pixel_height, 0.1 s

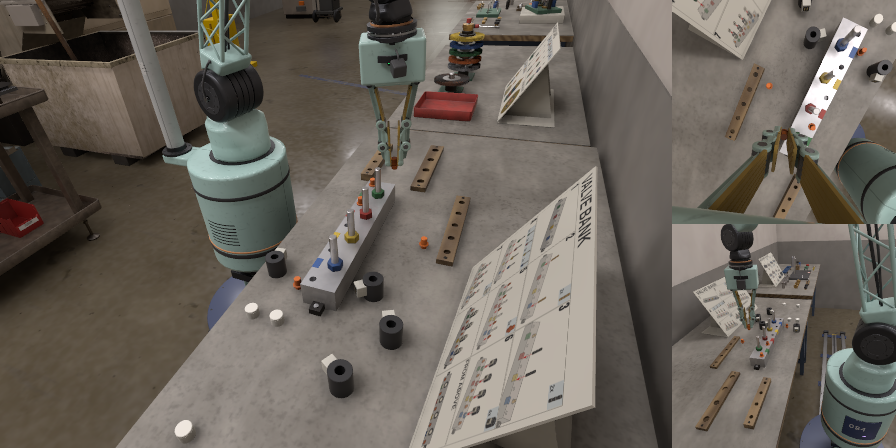R 98 401 800, 3 100 2, -99 3 11, 13. Base. Camera 582, -4 59 81, 100 7 0

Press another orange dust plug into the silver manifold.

R370162181499513504487
